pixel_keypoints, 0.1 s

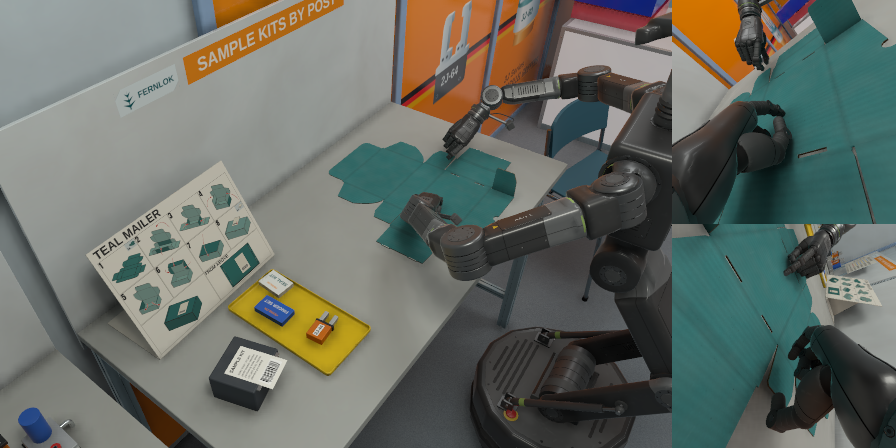R 381 -229 1909, -40 58 70, -50 51 -70, 30, tips 16 16 107, 16 78 107, 6 43 74, -10 40 66, -22 39 59. L 283 -13 1719, 12 52 84, -32 82 -47, 0, tips 32 -78 94, 29 -111 121, 6 -41 64, -10 -37 59, -22 -38 54. Base. Camera 1125, -2 -75 -66

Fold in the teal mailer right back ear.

R631361504614394503609404503t500501499i500500500m500500500r500500501l500500500 L596466511593507507595499508t500500500i497529506m500500500r500500501l500500500 B500500500
